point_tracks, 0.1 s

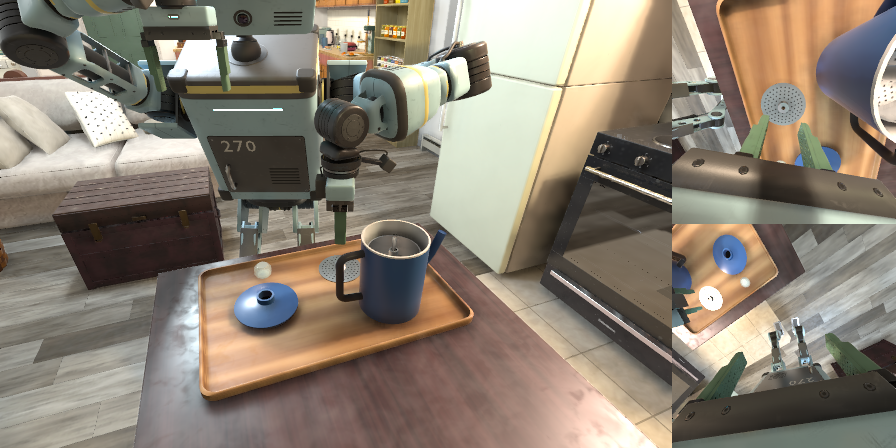R -263 -258 639, 0 85 52, -100 0 1, 110. L 9 13 675, 0 86 52, -4 52 -86, 41. Base. Camera 1358, 0 -85 -52
0: (176.5, 6.2, 0.577)
1: (227.4, 83.0, 0.638)
2: (157.0, 83.2, 0.639)
10: (340.0, 172.3, 0.613)
11: (339.2, 238.5, 0.649)
12: (340.2, 221.8, 0.701)
base: (0.000, 0.000, 0.000)

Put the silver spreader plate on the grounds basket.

0: (176.5, 6.2, 0.577)
1: (227.4, 83.0, 0.638)
2: (157.1, 83.2, 0.639)
10: (339.5, 193.2, 0.635)
11: (338.4, 256.1, 0.671)
12: (340.3, 238.6, 0.723)
